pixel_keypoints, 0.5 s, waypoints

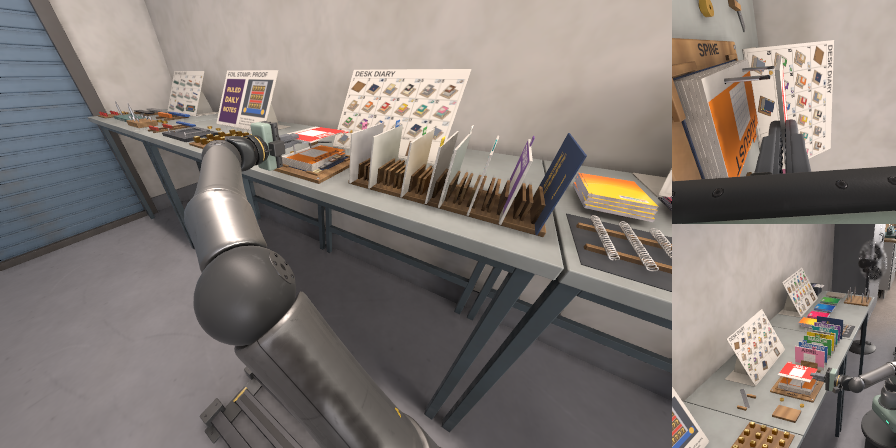R -121 -243 640, 57 -46 68, 0 -83 -55, 3. Base. Head -9 34. Camera 256, 0 -83 -56

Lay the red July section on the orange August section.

R425392510457381505458374513 B500500500
